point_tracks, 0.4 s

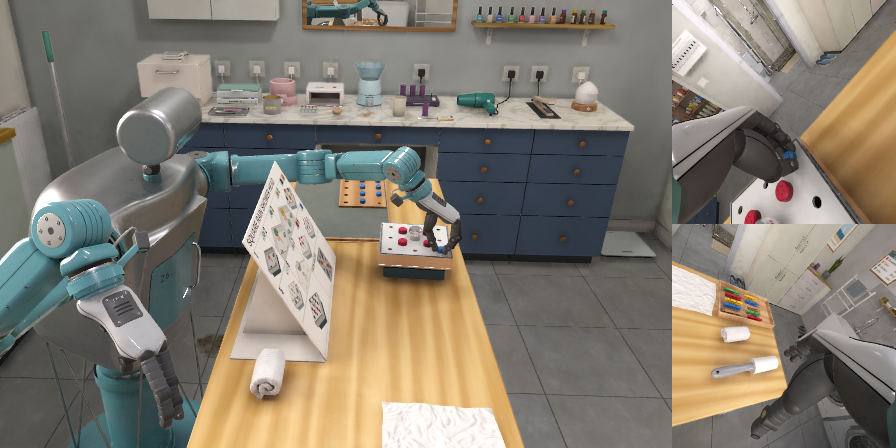R -236 208 740, -1 90 44, 71 32 -63, 96, tips 15 -12 123, 21 106 124, 4 106 125. L 252 55 1413, 0 90 44, -98 -8 17, 8, tips 15 -35 124, 24 -58 125, 6 -59 125. Base. Camera 1588, 1 -90 -44
0: (134.0, 308.5, 0.688)
1: (125.3, 366.2, 0.777)
2: (171.8, 412.0, 0.704)
3: (0.015, -0.012, 0.123)
4: (0.021, 0.106, 0.124)
5: (0.004, 0.106, 0.125)
10: (443.7, 200.3, 1.361)
11: (433.7, 245.5, 1.416)
12: (445.7, 246.6, 1.411)
13: (0.015, -0.035, 0.124)
14: (0.024, -0.058, 0.125)
15: (0.006, -0.059, 0.125)
base: (0.000, 0.000, 0.000)

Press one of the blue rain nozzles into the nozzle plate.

0: (135.7, 308.8, 0.688)
1: (126.7, 366.4, 0.778)
2: (173.3, 412.3, 0.704)
10: (443.2, 207.2, 1.372)
11: (434.9, 251.6, 1.427)
12: (443.2, 252.9, 1.422)
13: (0.018, -0.058, 0.115)
14: (0.021, -0.045, 0.121)
15: (0.005, -0.047, 0.120)
